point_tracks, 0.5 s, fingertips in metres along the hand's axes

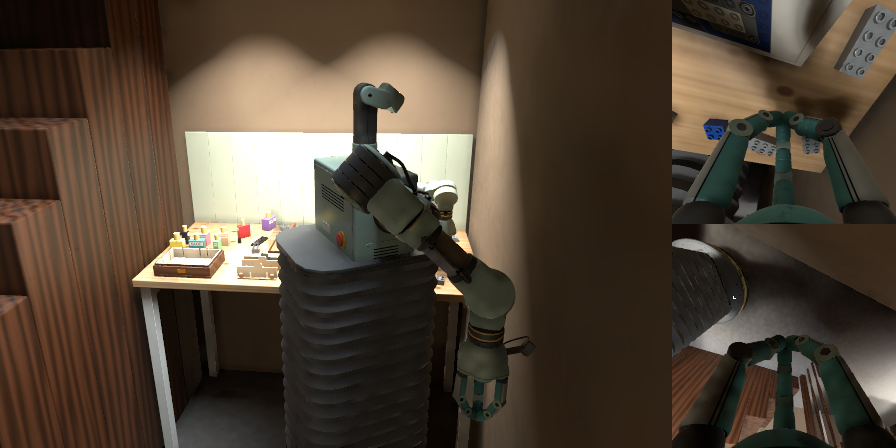R 257 338 939, 1 94 35, -24 34 -91, 0, tips 0 -6 146, 5 6 147, -8 5 147. L 377 118 1856, 1 94 34, 79 -22 58, 0, tips 0 6 146, 6 -5 147, -7 -5 146. Base. Camera 810, -1 -94 -34
0: (482.7, 352.6, 0.897)
1: (476.7, 405.2, 0.948)
2: (476.8, 412.6, 0.930)
3 thumb: (0.000, -0.006, 0.146)
4 index: (0.005, 0.006, 0.147)
5 middle: (-0.008, 0.005, 0.147)
10: (442.1, 224.6, 1.815)
11: (441.8, 255.2, 1.862)
12: (438.0, 256.6, 1.850)
13 thumb: (0.000, 0.006, 0.146)
14 index: (0.006, -0.005, 0.147)
15 middle: (-0.007, -0.005, 0.146)
base: (0.000, 0.000, 0.000)

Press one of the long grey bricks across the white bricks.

0: (481.1, 352.3, 0.897)
1: (475.4, 405.0, 0.948)
2: (475.5, 412.3, 0.930)
3 thumb: (0.000, -0.002, 0.145)
4 index: (0.000, 0.003, 0.145)
5 middle: (-0.003, 0.004, 0.145)
10: (441.4, 224.4, 1.815)
11: (441.2, 255.0, 1.861)
12: (437.5, 256.5, 1.850)
13 thumb: (0.000, 0.004, 0.145)
14 index: (0.002, -0.003, 0.144)
15 middle: (-0.003, -0.004, 0.144)
base: (0.024, -0.008, 0.014)
